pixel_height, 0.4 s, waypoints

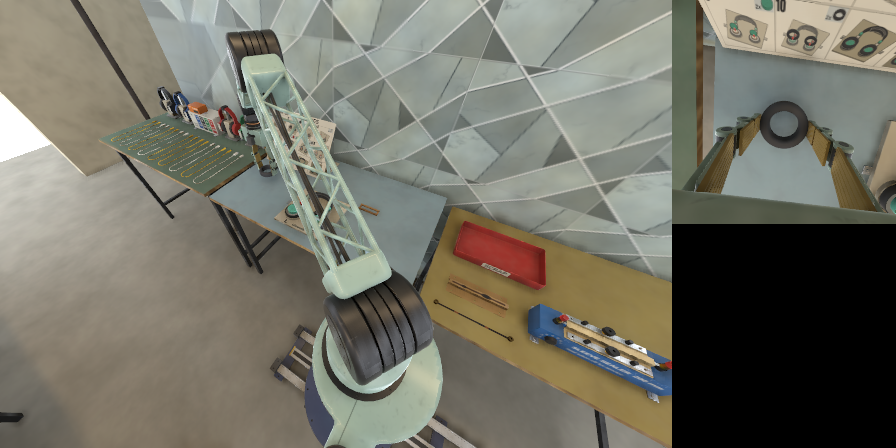R -380 724 1045, -1 100 1, 86 1 -52, 90. Base. Camera 792, 0 75 66, 100 0 0

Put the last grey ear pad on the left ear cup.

R274177091499500500497 B500500500
